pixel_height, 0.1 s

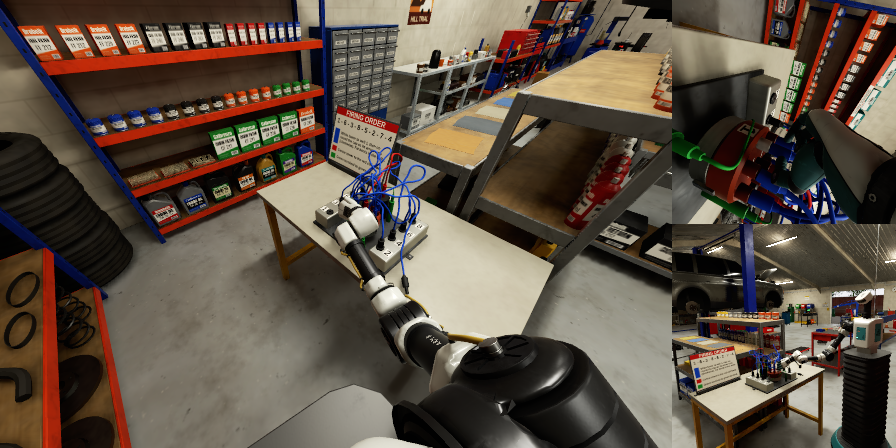R 79 570 702, 46 47 75, -87 7 49, 13, tips 17 27 107, 17 67 109, 7 44 65, -10 42 58, -22 41 52. Base. Head -30 42. Camera 725, 0 67 74, 100 0 0

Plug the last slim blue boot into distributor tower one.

R355210161500499500509t499492500i500502499m500499507r500499505l500499503
